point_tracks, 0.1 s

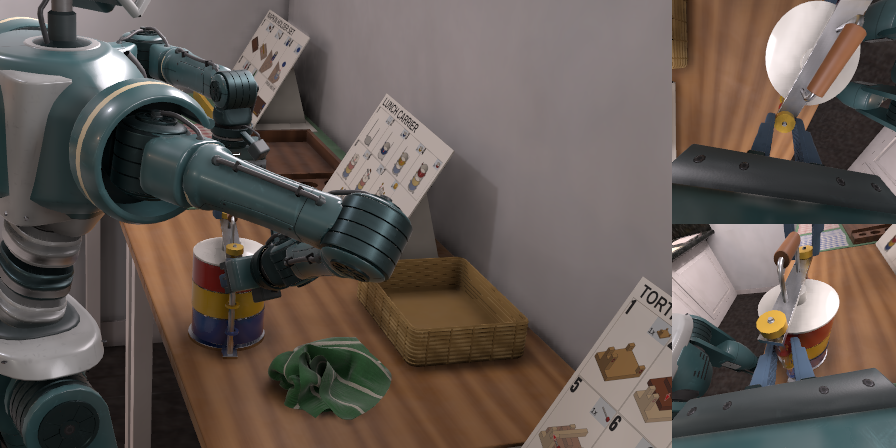R -158 85 1666, -50 17 85, 84 -15 52, 21. L -182 -24 1793, -8 92 37, -91 8 -40, 25. Base. Camera 1668, 8 -93 -35
0: (268.1, 267.3, 1.563)
1: (222.5, 279.8, 1.655)
2: (245.6, 275.3, 1.676)
10: (230.1, 140.9, 1.748)
11: (213.8, 209.8, 1.784)
12: (239.5, 207.8, 1.802)
base: (0.000, 0.000, 0.000)

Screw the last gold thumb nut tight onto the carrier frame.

0: (268.2, 267.3, 1.565)
1: (224.7, 279.6, 1.659)
2: (242.8, 276.0, 1.675)
10: (231.1, 142.2, 1.745)
11: (217.4, 209.3, 1.789)
12: (237.5, 211.8, 1.787)
